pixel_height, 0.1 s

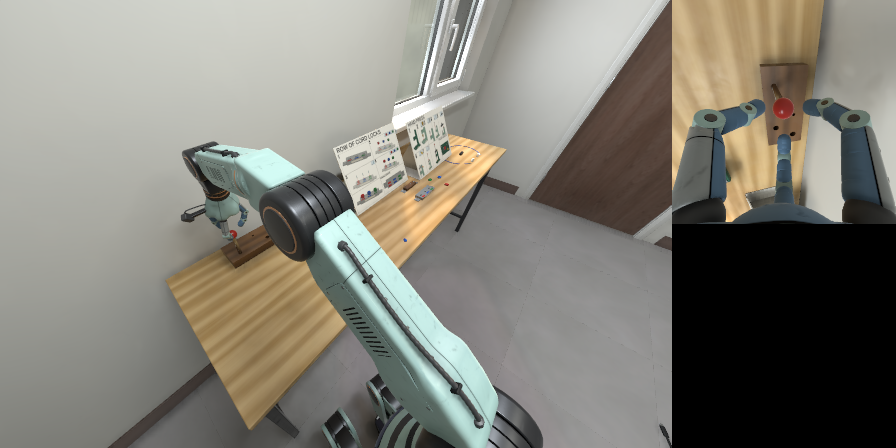R -333 484 511, -15 98 15, -25 -19 95, 50, tips 0 -33 147, 29 17 147, -28 17 147. Base. Head -35 42. Camera 640, 0 67 74, 100 0 0

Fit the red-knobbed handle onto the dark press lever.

R231231138500500500499t500500500i500500500m500500500 B500500500 E500500
